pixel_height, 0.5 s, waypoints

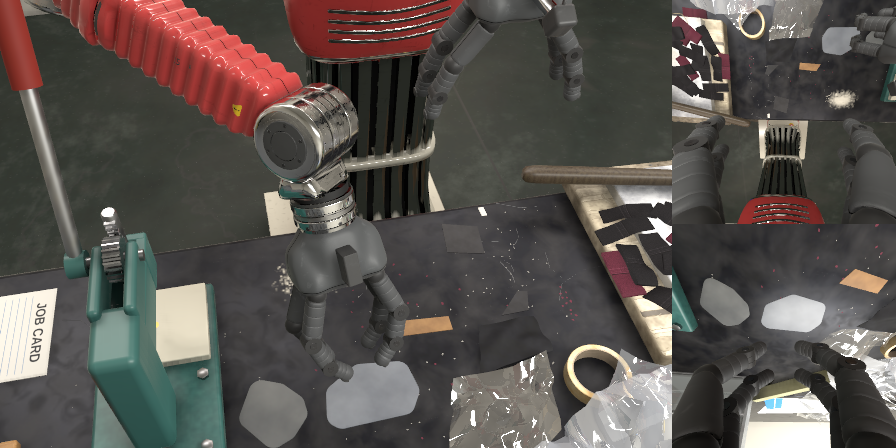R 14 582 337, 18 89 -42, 92 -1 39, 30, tips 18 -26 147, 18 20 147, -18 20 147, -18 -20 147. L 161 406 543, 0 100 0, -98 0 -18, 126, tips 18 74 147, 18 -74 147, -18 -74 147, -18 74 147. Camera 682, -1 75 66, 100 1 0

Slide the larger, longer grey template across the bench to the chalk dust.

R378399056489495496480t500512498i500488496m500488496r500512496 L496086276
